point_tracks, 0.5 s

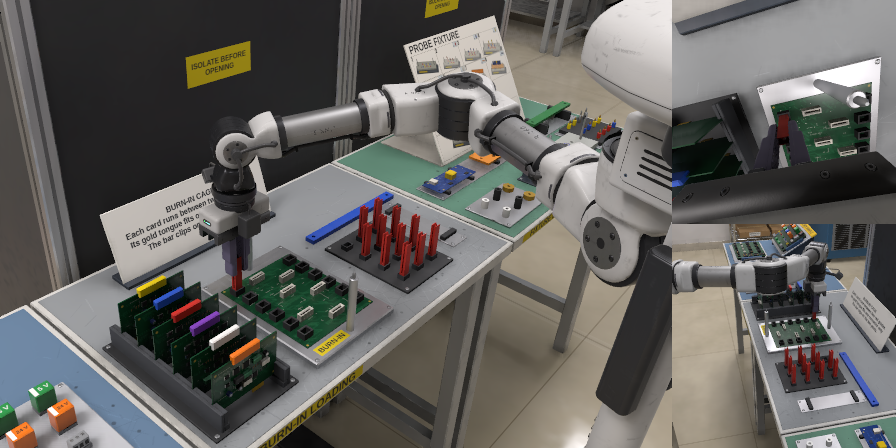R -167 69 1146, -5 85 52, 66 -36 66, 14. Base. Camera 737, 5 -85 -52
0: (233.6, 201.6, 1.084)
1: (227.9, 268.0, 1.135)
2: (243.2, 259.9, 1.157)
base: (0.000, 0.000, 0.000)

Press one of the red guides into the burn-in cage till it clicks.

0: (233.6, 208.4, 1.091)
1: (231.3, 272.7, 1.146)
2: (240.5, 267.7, 1.160)
